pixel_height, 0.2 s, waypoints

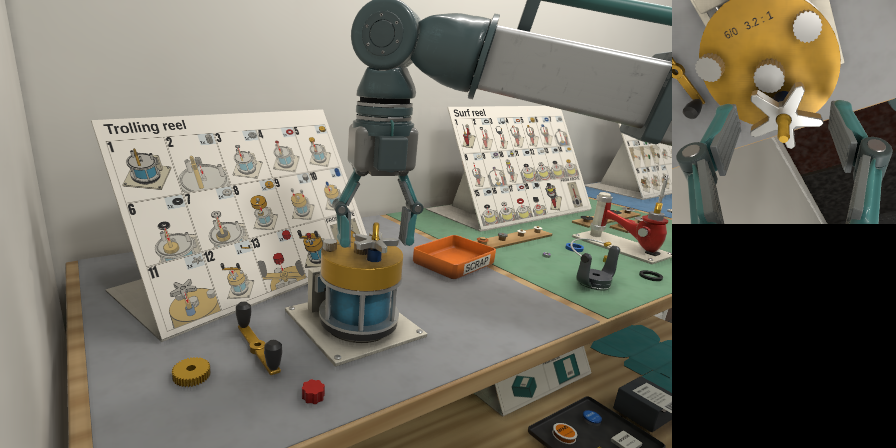R 55 190 524, 0 100 0, 99 0 17, 67. Base. Camera 336, 1 32 95, 100 -3 0

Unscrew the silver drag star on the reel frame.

R375235146500567499500
